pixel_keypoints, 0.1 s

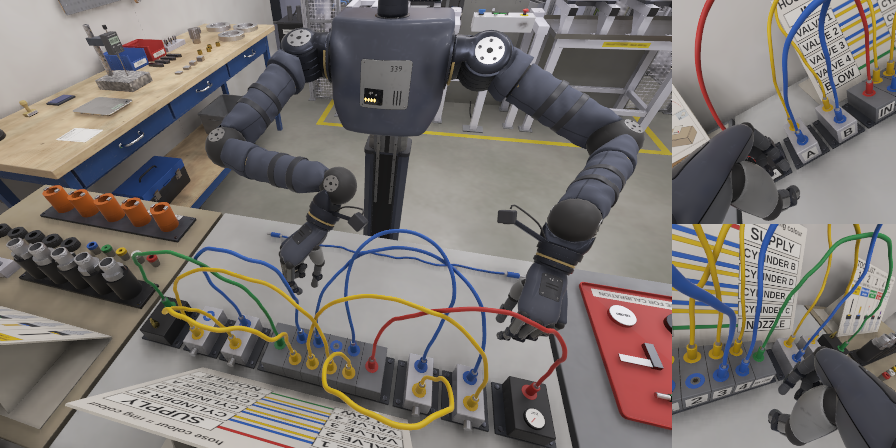R -62 130 677, 9 85 52, -87 32 -37, 10, tips 15 29 124, 15 64 125, 7 44 74, -10 40 66, -22 39 59. L 308 188 595, -21 69 69, 31 -62 72, 10, tips 15 -29 124, 15 -65 125, 6 -43 74, -10 -41 66, -22 -39 59. Base. Camera 674, -4 -72 -70

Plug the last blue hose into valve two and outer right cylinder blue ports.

R455526488467584506457593507t500500500i500500500m500500500r500500500l500500499 L700593503667640499669661499t499500500i499500500m500500499r500500500l500500500 B500500500
